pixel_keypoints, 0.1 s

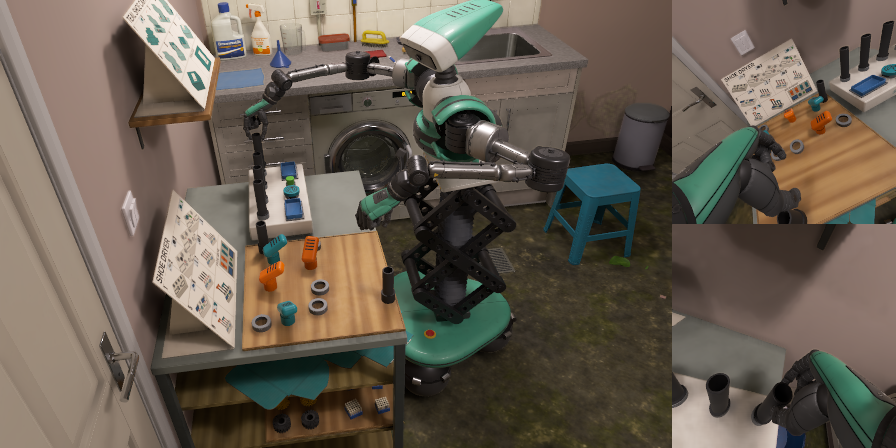R -289 -318 2012, 4 93 37, -99 0 10, 15, tips 15 26 124, 15 68 125, 6 44 67, -10 41 59, -21 41 54. L 102 1 1511, 3 68 74, 99 -12 7, 29, tips 15 -16 125, 15 -77 126, 7 -44 74, -10 -41 66, -21 -39 59. Base. Camera 1118, -6 -81 -58

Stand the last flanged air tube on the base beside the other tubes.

R417320501423370502417369501t502505499i500495499m500500500r500500500l501500500 L537452500547498500526501500t500500500m500500500r500500500l500500499 B500500500
